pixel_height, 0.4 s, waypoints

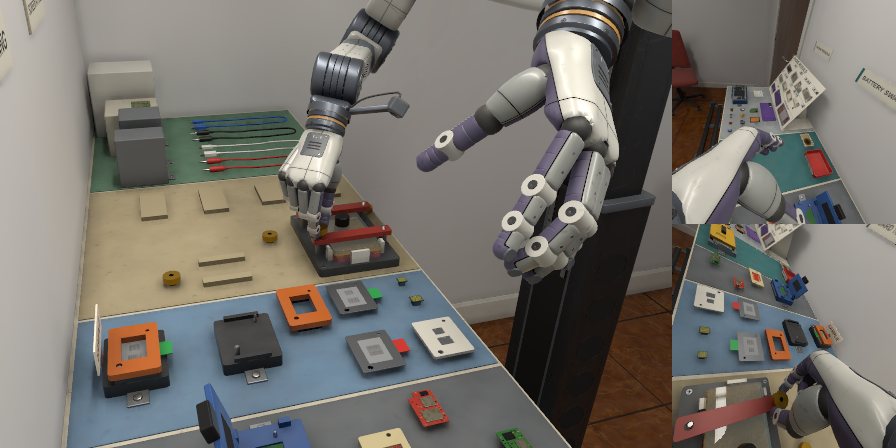R -14 418 805, 1 100 0, -36 0 -93, 10, tips 14 29 125, 15 63 126, 7 45 63, -10 43 56, -22 42 51. L 96 174 382, -70 70 -14, -33 -13 94, 96, tips 15 12 123, 21 -106 124, 4 -106 125, -13 -107 122, -28 -104 102. Base. Camera 480, 1 46 89, 100 -3 0

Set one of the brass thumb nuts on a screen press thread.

R318224063500563500490t501513497i502486496m500500501r500499500l500500500 L467198305501501501500 B500500500
